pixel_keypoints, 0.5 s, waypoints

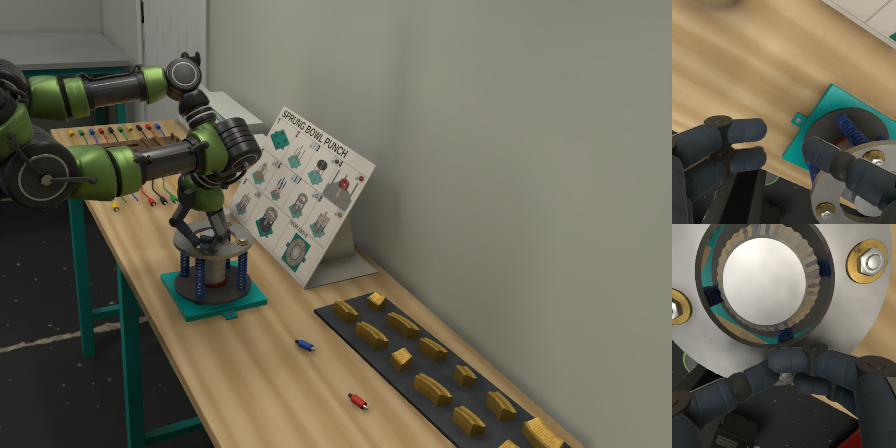R -259 46 1333, -8 89 44, 92 24 -31, 0, tips 0 -11 129, 12 -1 125, -12 13 131. L -280 -74 1500, -9 89 44, 80 33 -51, 24, tips 0 21 129, 12 -20 131, -12 -19 130. Base. Camera 783, 9 -89 -44

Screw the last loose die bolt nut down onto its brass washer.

R367450498365533500368538496t500518486i500498498m500482490 L370369500378453499362442501t500500500i500500500m500500500 B500500500
